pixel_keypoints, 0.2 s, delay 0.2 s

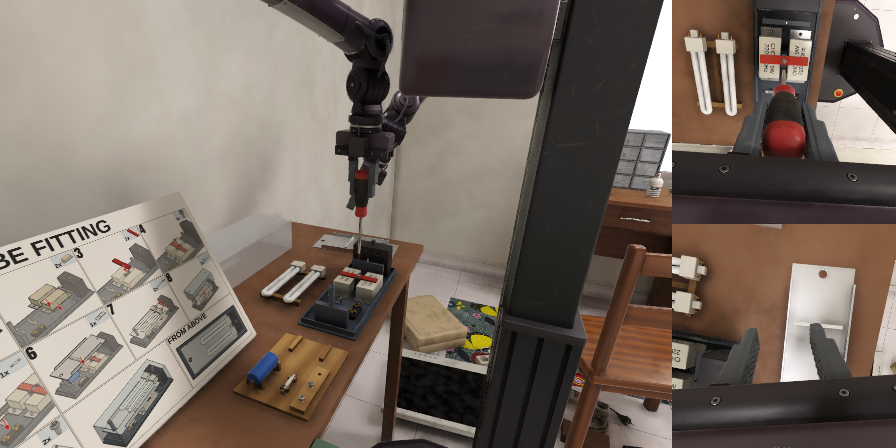R 45 -60 1027, -43 82 38, 15 -34 93, 46. L 56 -71 799, -2 94 34, 91 17 -39, 29. Base. Camera 454, 2 -94 -35

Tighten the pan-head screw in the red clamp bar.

R536407500 L527365503533454505516449500 B500500500
